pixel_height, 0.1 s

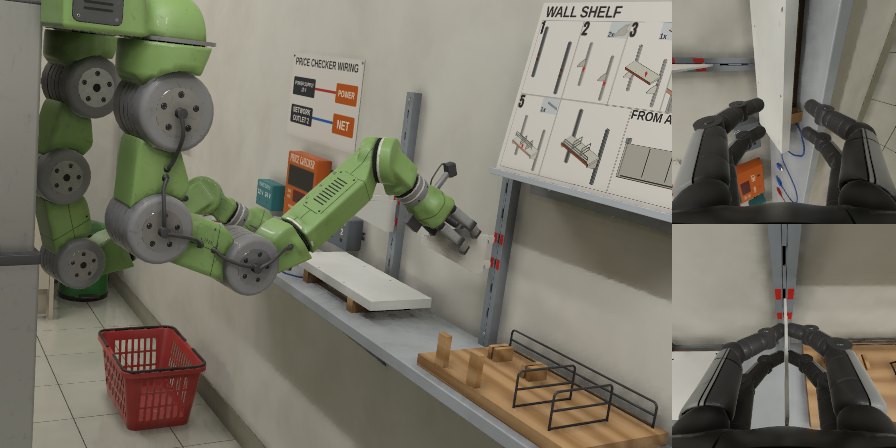R 278 306 1494, 73 57 38, 47 -2 -88, 0, tips 18 -4 145, 18 9 145, -18 7 146, -18 -5 146. L -55 436 1786, 77 50 40, -44 86 -24, 44, tips 18 30 147, 18 -30 147, -18 -30 147, -18 30 147. Base. Camera 523, 2 20 98, 99 -11 0

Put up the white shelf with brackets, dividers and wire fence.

R466238219499499499500t500527482i500462473m500459470r500540469 L290251087500500500501i500500500m500500500r500500500 B500500500
